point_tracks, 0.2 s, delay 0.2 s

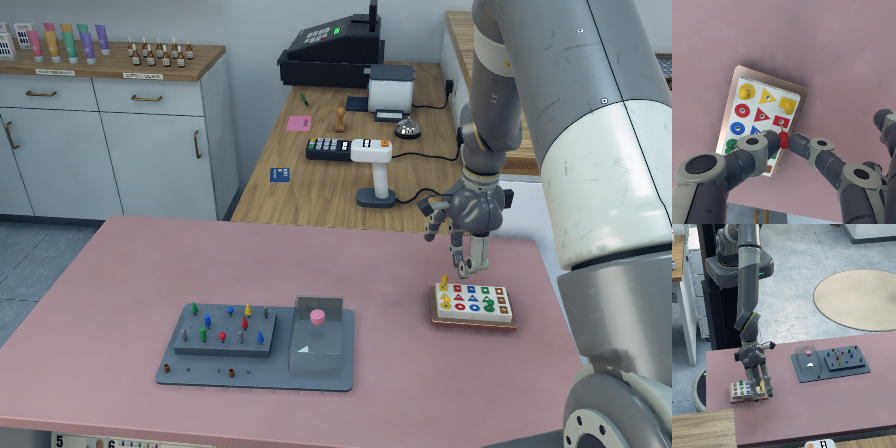R 232 71 1000, -2 80 60, -18 -59 78, 5, tips 0 -15 176, 30 95 176, 0 13 178, -30 95 176. Base. Camera 697, 1 -84 -55
0: (472.6, 208.5, 0.928)
1: (463.6, 266.2, 0.990)
2: (458.7, 257.4, 1.009)
3: (0.000, -0.015, 0.176)
4: (0.030, 0.095, 0.176)
5: (0.000, 0.013, 0.178)
6: (-0.030, 0.095, 0.176)
base: (0.000, 0.000, 0.000)

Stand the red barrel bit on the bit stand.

0: (472.0, 212.3, 0.931)
1: (462.5, 268.3, 0.996)
2: (458.6, 261.2, 1.011)
3: (0.000, -0.008, 0.173)
5: (0.000, 0.002, 0.173)
6: (-0.030, 0.095, 0.177)
